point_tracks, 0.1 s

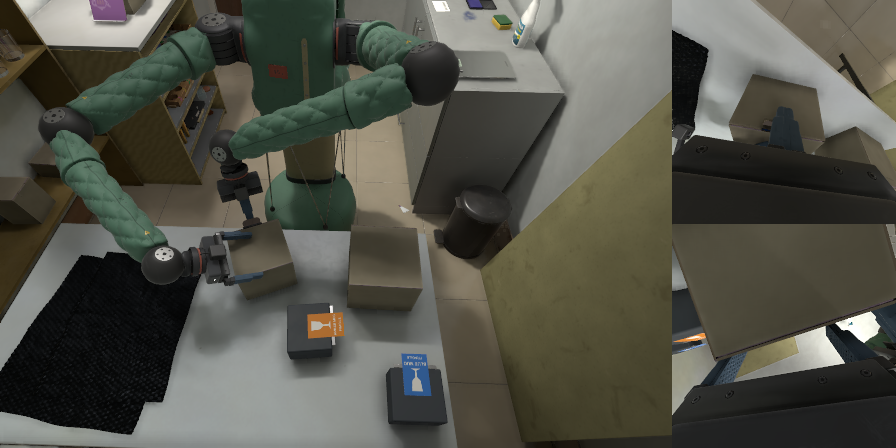R -220 81 872, 83 -6 55, -35 -83 43, 110. L -248 -23 954, 12 81 57, 94 -28 20, 0. Base. Camera 1657, 1 -57 -82
0: (203.2, 259.3, 0.806)
1: (257.4, 276.2, 0.844)
2: (245.6, 233.0, 0.901)
10: (236.5, 177.8, 0.886)
11: (252.0, 214.0, 0.956)
12: (245.1, 216.0, 0.952)
base: (0.000, 0.000, 0.000)

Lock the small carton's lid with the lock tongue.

0: (204.1, 259.5, 0.809)
1: (257.9, 276.6, 0.847)
2: (246.2, 233.8, 0.905)
10: (237.3, 182.1, 0.854)
11: (252.6, 215.4, 0.939)
12: (245.0, 217.5, 0.935)
